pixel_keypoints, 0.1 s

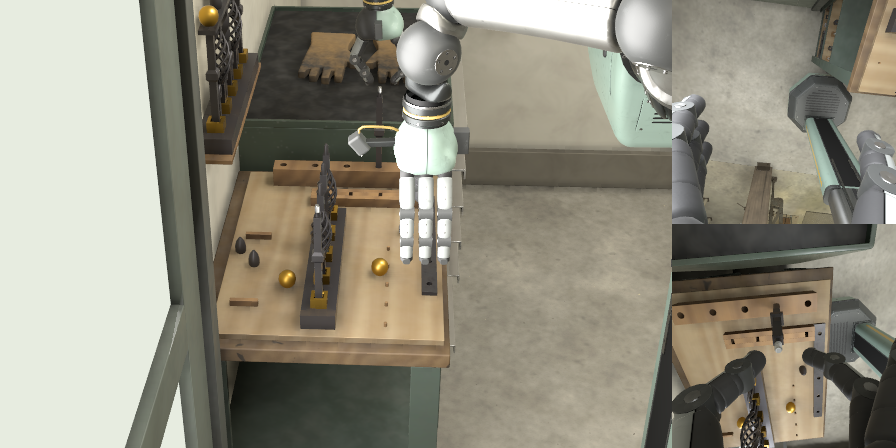R 91 -292 2212, 6 85 52, 100 -2 -9, 32, tips 0 -25 145, 23 97 134, 0 24 147, -23 103 129. L 113 -5 1451, 1 85 52, 3 -52 85, 126, tips 0 76 145, 23 -74 147, 0 -74 147, -23 -74 147. Base. Camera 2025, -1 -85 -52

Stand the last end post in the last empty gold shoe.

R542193500533279500556278500t500500500i500504496m500500500r500500500 L588370500 B500500500
